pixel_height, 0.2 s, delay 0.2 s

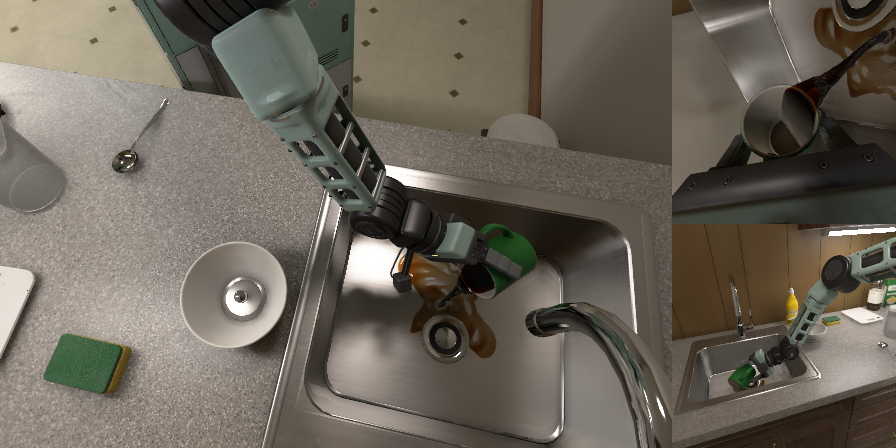R 236 599 153, 85 44 -30, -35 89 29, 78. Camera 753, -3 93 36, 100 3 0

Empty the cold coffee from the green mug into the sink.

R490268154546523483490
